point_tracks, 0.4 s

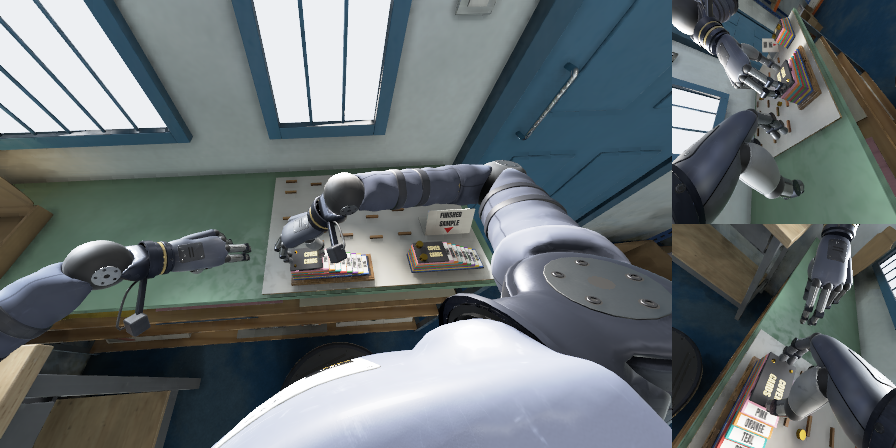R -76 77 546, 7 56 83, -100 7 3, 60, tips 14 10 125, 23 83 126, 6 86 125, -10 43 56, -22 41 51. L -260 86 537, -5 21 98, -95 29 -11, 72, tips 15 -3 124, 24 -90 125, 6 -90 126, -10 -40 66, -21 -39 60. Base. Head -23 55. Camera 598, 0 -58 -82
0: (292.9, 228.0, 0.447)
1: (320.2, 253.6, 0.545)
2: (287.5, 255.8, 0.547)
3: (0.014, 0.010, 0.125)
4: (0.023, 0.083, 0.126)
5: (0.006, 0.086, 0.125)
6: (-0.010, 0.043, 0.056)
7: (-0.022, 0.041, 0.051)
10: (198.9, 255.7, 0.419)
11: (207.0, 264.9, 0.532)
12: (245.3, 253.2, 0.541)
13: (0.015, -0.003, 0.124)
14: (0.024, -0.090, 0.125)
15: (0.006, -0.090, 0.126)
16: (-0.010, -0.040, 0.066)
17: (-0.021, -0.039, 0.060)
base: (0.000, 0.000, 0.000)
head: (-0.399, 0.958)

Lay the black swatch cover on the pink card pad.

0: (294.8, 228.2, 0.449)
1: (317.2, 254.3, 0.547)
2: (290.8, 255.6, 0.548)
3: (0.018, 0.046, 0.117)
4: (0.022, 0.067, 0.124)
5: (0.006, 0.069, 0.121)
6: (-0.010, 0.042, 0.056)
7: (-0.021, 0.041, 0.052)
15: (0.006, -0.090, 0.125)
base: (0.000, 0.000, -0.001)
